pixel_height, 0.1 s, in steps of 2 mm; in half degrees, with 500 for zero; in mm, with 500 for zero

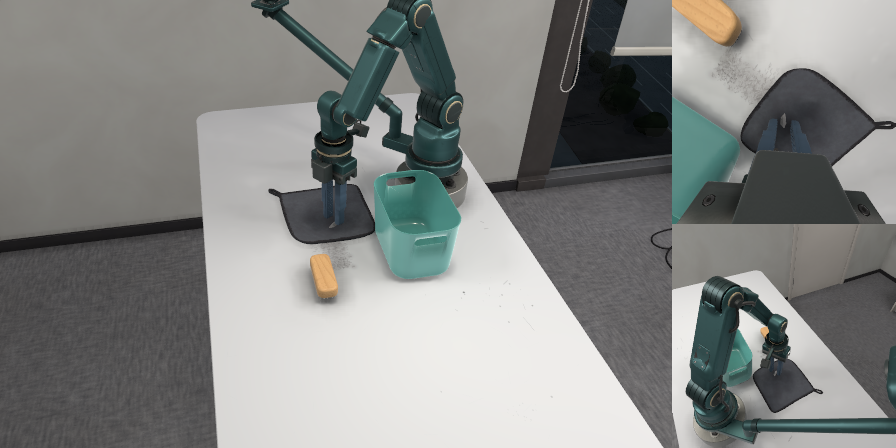R -2 754 975, 0 100 0, -72 0 69, 19. Camera 1709, 0 62 78, 100 0 0

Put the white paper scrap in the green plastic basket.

R333216474500496500500
